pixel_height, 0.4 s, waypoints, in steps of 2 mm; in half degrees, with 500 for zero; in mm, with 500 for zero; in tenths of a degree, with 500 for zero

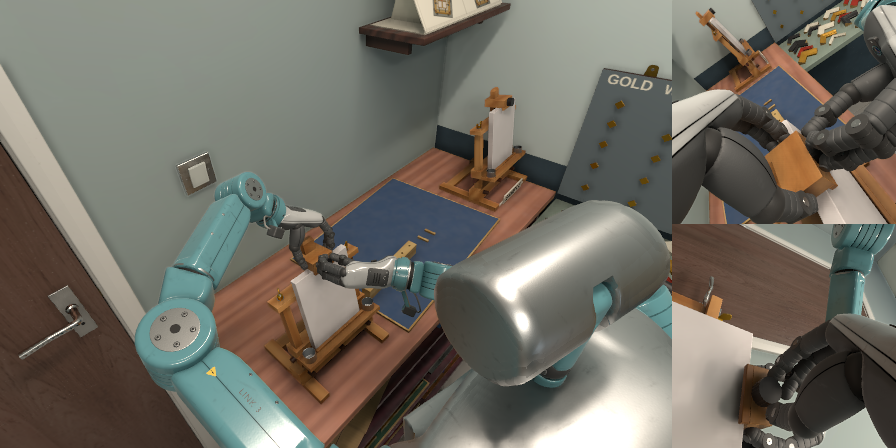R -48 571 571, -69 18 70, -70 -43 -57, 12, tips 9 32 123, 24 64 126, 6 55 122. L -76 580 598, 15 98 -15, -71 0 -70, 48, tips 15 -15 124, 24 -78 125, 7 -78 125. Base. Camera 1696, -4 64 77, 100 6 0

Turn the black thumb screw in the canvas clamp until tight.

R327263560501500499519t505490501i500507500m500516502 L314254558500500500485t503466491i498518496m499517496 B500500500
